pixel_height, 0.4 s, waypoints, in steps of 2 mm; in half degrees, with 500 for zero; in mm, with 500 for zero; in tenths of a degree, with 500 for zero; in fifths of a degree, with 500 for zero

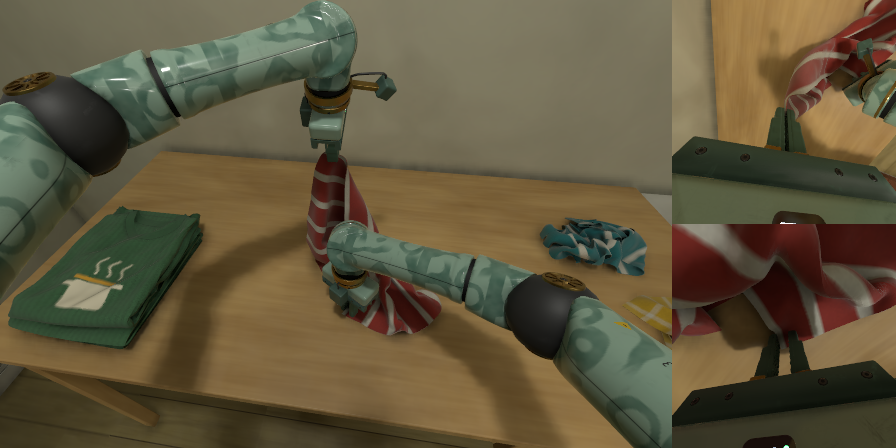R 30 594 329, 2 100 -2, 74 -3 -67, 14. L -6 296 481, 4 95 30, -13 31 -94, 2. Base. Head 8 45. Camera 1408, 0 71 71, 100 0 0

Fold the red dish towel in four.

R352310406500500500486 L332152556500500500501 B500500500
